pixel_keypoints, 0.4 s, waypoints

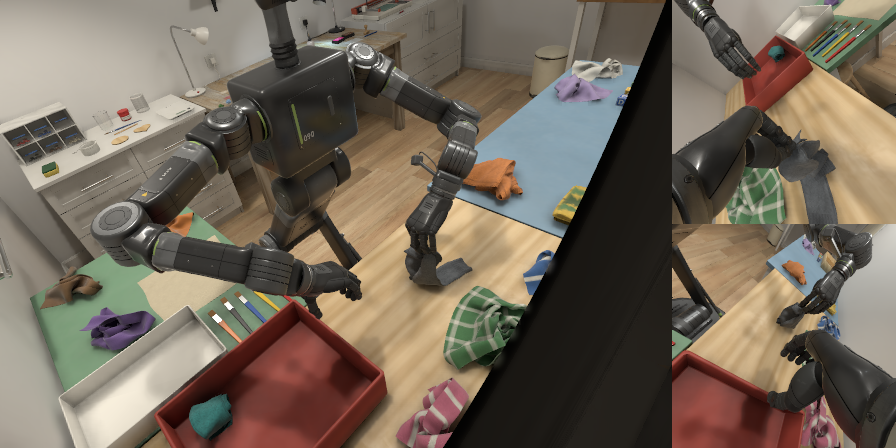R -9 163 812, 17 75 63, 72 -54 44, 60, tips 15 9 124, 21 84 125, 4 84 125, -13 85 122, -28 87 109. L 207 52 948, 13 78 62, 76 -48 44, 0, tips 15 -44 124, 25 -47 125, 5 -50 126, -13 -47 122, -28 -49 110. Base. Camera 1619, -17 -75 -64

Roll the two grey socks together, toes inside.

R483555500480633498509596502t500500500i500501500m500500500r500500500l500500500 L573452448579509455573516455t502478490i495511495m500508496r500500500l501499500 B500500500
